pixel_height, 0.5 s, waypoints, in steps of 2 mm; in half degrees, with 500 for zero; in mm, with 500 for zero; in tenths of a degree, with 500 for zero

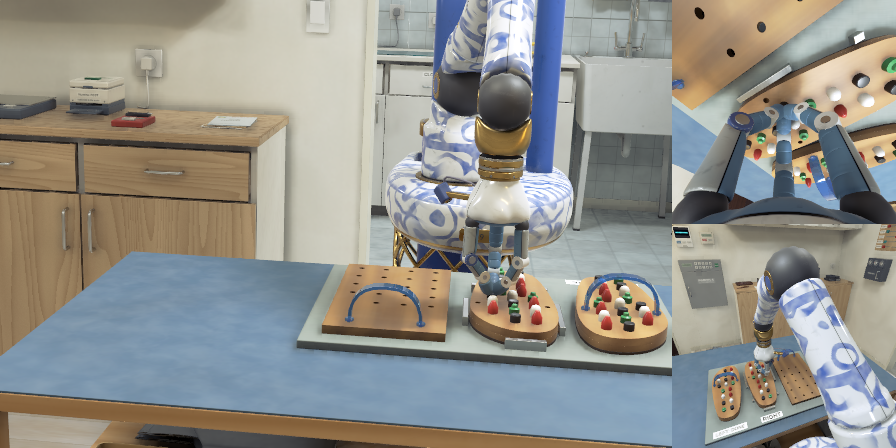R 229 411 1363, 0 100 -1, 94 0 35, 0, tips 0 -7 147, 6 3 146, -6 3 146. Base. Camera 1269, 1 24 97, 100 -3 0

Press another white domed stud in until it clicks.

R509273436501500500501t500513493i485493492m515492491 B500500500
